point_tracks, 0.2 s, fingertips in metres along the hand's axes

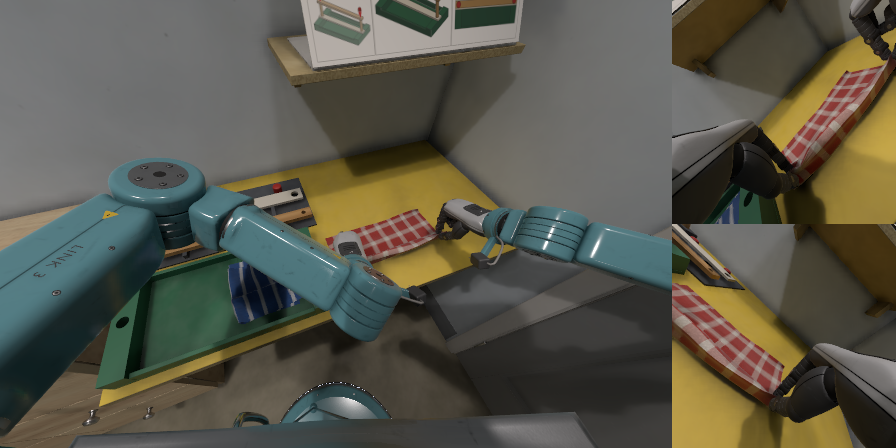R 255 18 544, -6 46 89, -31 -85 42, 0, tips 15 37 125, 17 50 125, 7 45 63. L 25 85 490, -4 45 89, 17 88 -44, 0, tips 15 -36 125, 17 -51 125, 6 -45 63. Base. Head -2 52. Camera 477, 0 -62 -79
0: (469.2, 204.2, 0.437)
1: (442.0, 234.2, 0.539)
2: (437.8, 227.0, 0.548)
3 thumb: (0.015, 0.037, 0.125)
4 index: (0.017, 0.050, 0.125)
5 middle: (0.007, 0.045, 0.063)
10: (352.1, 240.9, 0.383)
11: (347.1, 266.2, 0.485)
12: (345.4, 257.5, 0.494)
13 thumb: (0.015, -0.036, 0.125)
14 index: (0.017, -0.051, 0.125)
15 middle: (0.006, -0.045, 0.063)
base: (0.000, 0.000, 0.000)
head: (-0.035, 0.908)

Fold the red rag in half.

0: (470.4, 213.9, 0.441)
1: (442.9, 241.5, 0.543)
2: (438.8, 234.3, 0.552)
3 thumb: (0.016, 0.049, 0.121)
4 index: (0.019, 0.038, 0.120)
10: (354.2, 251.5, 0.387)
11: (348.8, 273.9, 0.490)
12: (347.1, 265.1, 0.499)
13 thumb: (0.016, -0.048, 0.120)
14 index: (0.019, -0.038, 0.121)
15 middle: (0.006, -0.044, 0.063)
head: (-0.035, 0.906)
